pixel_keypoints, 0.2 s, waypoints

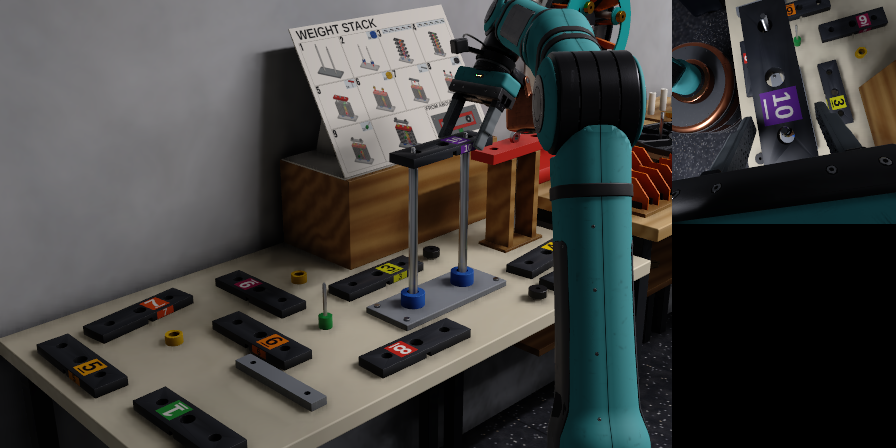R 216 -147 1600, -41 91 -6, -66 -24 71, 68. Camera 719, -3 -94 -35

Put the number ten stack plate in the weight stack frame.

R653277500635374509614367491
